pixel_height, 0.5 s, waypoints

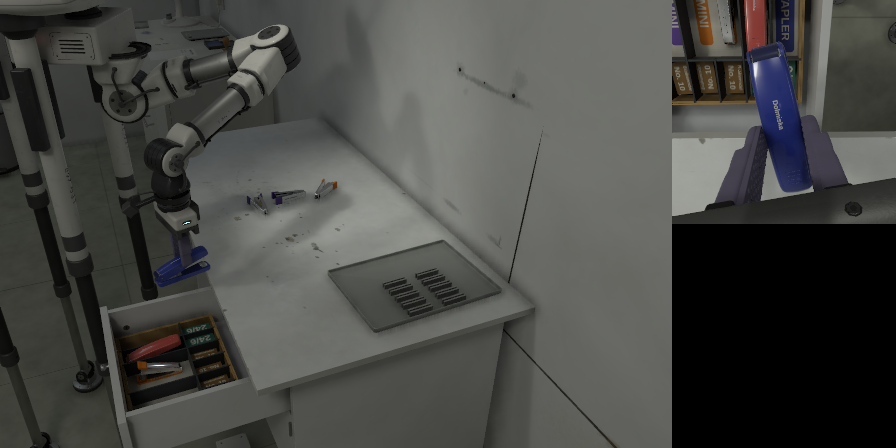R -323 711 1091, 1 100 1, -59 -1 81, 29. Base. Camera 942, 0 50 86, 100 0 0

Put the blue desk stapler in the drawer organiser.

R144293155500525501491 B500500500
